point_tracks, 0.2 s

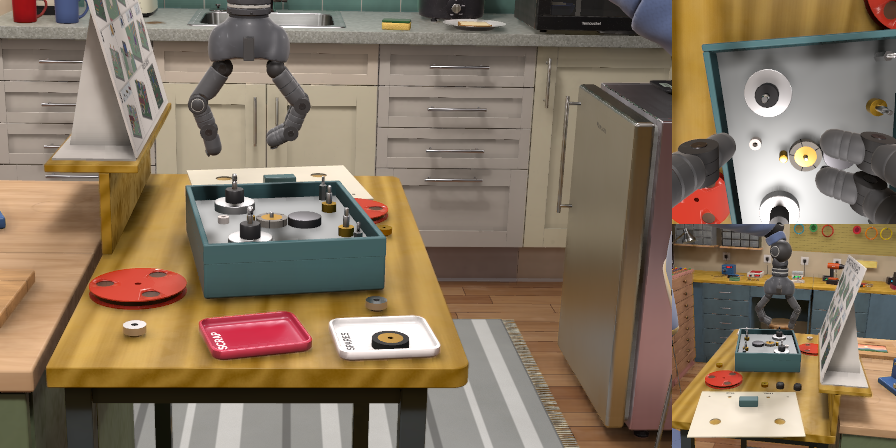R -123 -116 1581, -2 96 29, 100 0 7, 63, tips 0 -50 177, 15 35 163, -15 35 163. Base. Camera 512, 2 -96 -29
0: (248.0, 55.7, 1.546)
1: (218.7, 140.5, 1.578)
2: (277.6, 140.8, 1.584)
3: (0.000, -0.050, 0.177)
4: (0.015, 0.035, 0.163)
5: (-0.015, 0.035, 0.163)
base: (0.000, 0.000, 0.000)

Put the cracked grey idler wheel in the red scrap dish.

0: (252.3, 57.4, 1.536)
1: (229.4, 140.7, 1.582)
2: (276.0, 145.1, 1.561)
3: (0.000, -0.038, 0.162)
4: (0.015, 0.034, 0.160)
5: (-0.015, 0.033, 0.160)
